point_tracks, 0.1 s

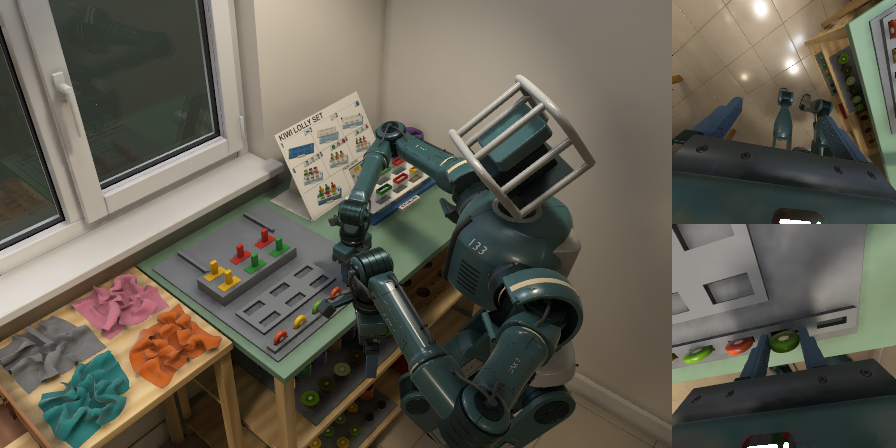R 43 139 1624, 0 80 60, 66 -45 60, 40. L 61 243 1154, 0 80 60, -7 -60 80, 110. Base. Camera 1136, 0 -80 -60
0: (351.5, 239.2, 1.552)
1: (343.8, 278.9, 1.606)
2: (357.6, 268.0, 1.642)
10: (368.6, 302.8, 1.082)
11: (362.5, 322.5, 1.206)
12: (370.3, 373.4, 1.102)
base: (0.000, 0.000, 0.000)

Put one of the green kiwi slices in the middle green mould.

0: (352.7, 229.9, 1.550)
1: (344.9, 269.9, 1.604)
2: (358.8, 259.3, 1.640)
10: (368.7, 302.8, 1.082)
11: (362.6, 322.5, 1.206)
12: (370.3, 373.4, 1.102)
